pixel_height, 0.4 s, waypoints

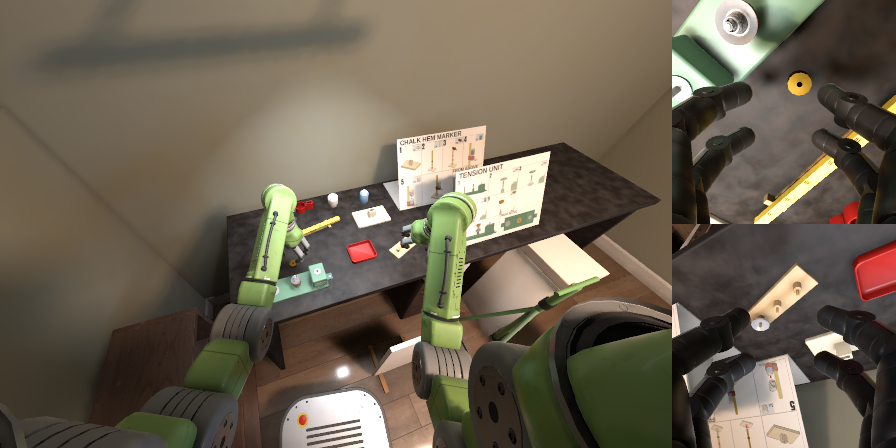R 251 598 431, 5 92 39, -99 0 13, 44, tips 18 -30 147, 18 30 146, -18 30 146, -18 -30 146. L -146 681 441, 0 100 1, -90 0 44, 43, tips 18 30 146, 18 -30 146, -18 -29 147, -18 30 146. Base. Head -8 50. Camera 785, 0 77 64, 100 0 0

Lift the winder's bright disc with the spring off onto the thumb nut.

R417240187500500500500t500499500i500500500m500500500r500500500 L294267104522570472501i500500500m500500500r500500500 B500500500
